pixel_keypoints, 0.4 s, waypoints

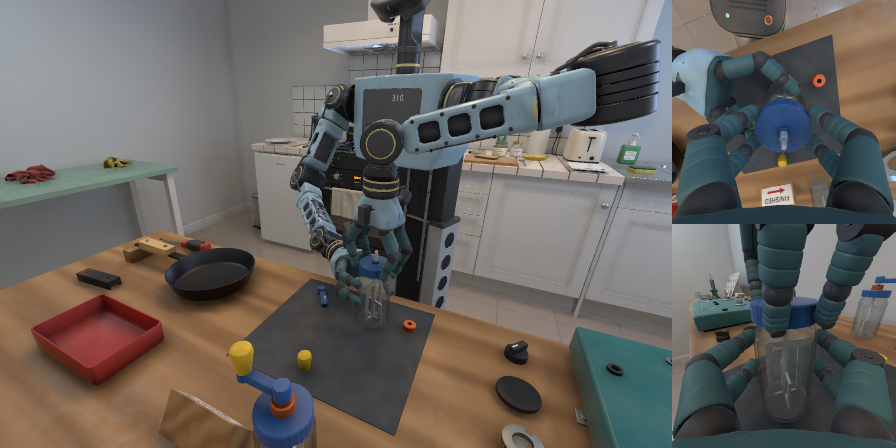R 72 121 597, 43 34 -84, -90 15 -40, 57, tips 19 -35 130, 19 38 131, -19 38 131, -19 -35 131. L 73 74 573, -1 93 37, 71 27 -65, 49, tips 19 32 131, 19 -33 131, -19 -33 131, -19 33 131. Base. Camera 410, 1 -93 -37

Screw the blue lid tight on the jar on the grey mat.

R508551500550586495522598505t500531491i500452480m500452480r500547480 L542467501542569499536550502t500494499i500510498m500510498r500491499 B500500500
